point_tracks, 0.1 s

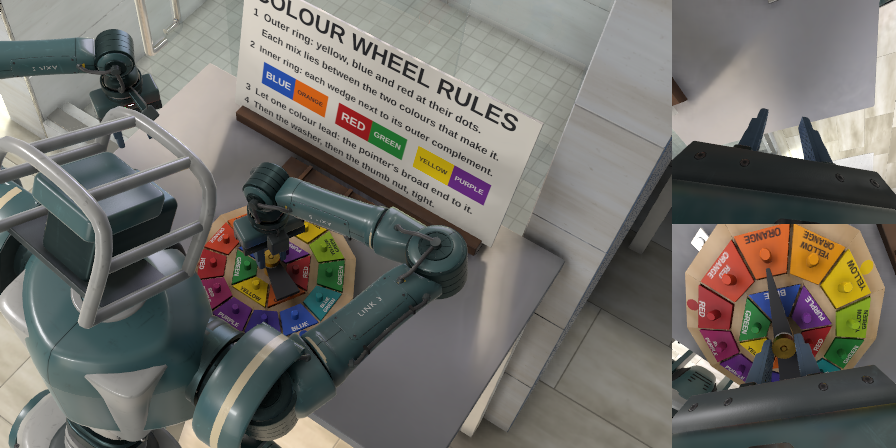R -114 58 1557, -3 55 83, 89 -37 28, 29. L -367 -161 1614, -3 56 83, -90 35 -27, 44. Base. Camera 1401, 4 -55 -83
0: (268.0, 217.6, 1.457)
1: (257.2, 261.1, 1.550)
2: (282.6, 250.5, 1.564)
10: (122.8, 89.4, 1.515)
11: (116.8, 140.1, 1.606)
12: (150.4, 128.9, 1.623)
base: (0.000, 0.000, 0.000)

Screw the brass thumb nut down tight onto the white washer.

0: (267.8, 218.4, 1.456)
1: (258.5, 255.7, 1.556)
2: (280.5, 256.7, 1.557)
10: (122.7, 89.5, 1.515)
11: (116.7, 140.1, 1.605)
12: (150.3, 129.0, 1.623)
